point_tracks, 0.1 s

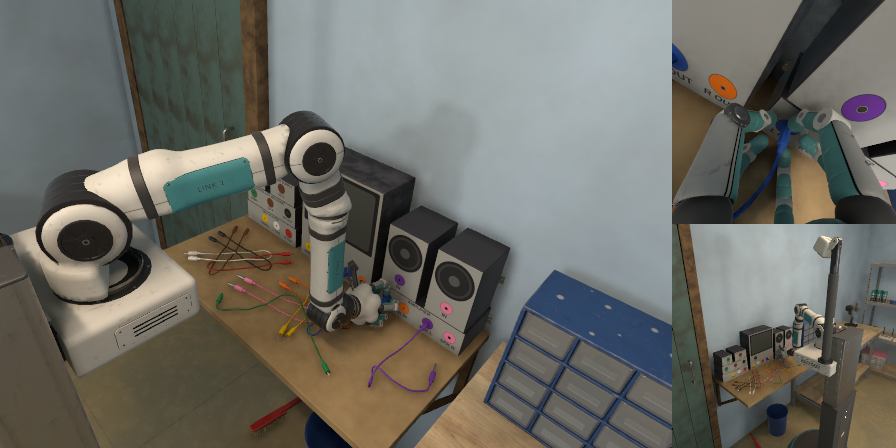R 126 204 1175, 59 3 81, 58 68 -45, 41, tips 0 -28 146, 20 -6 144, 17 23 146, -17 23 147, -28 -9 147. Base. Camera 853, 7 -83 -55
0: (357.3, 304.0, 1.078)
1: (374.7, 290.1, 1.189)
2: (388.9, 307.1, 1.162)
3: (0.000, -0.028, 0.146)
4: (0.020, -0.006, 0.144)
5: (0.017, 0.023, 0.146)
6: (-0.017, 0.023, 0.147)
7: (-0.028, -0.009, 0.147)
base: (0.000, 0.000, 0.000)

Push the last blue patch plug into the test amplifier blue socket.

0: (357.4, 303.3, 1.075)
1: (374.7, 289.2, 1.186)
2: (389.3, 306.6, 1.158)
3: (0.000, -0.029, 0.147)
4: (0.032, -0.010, 0.149)
5: (0.017, 0.023, 0.147)
7: (-0.027, -0.009, 0.147)
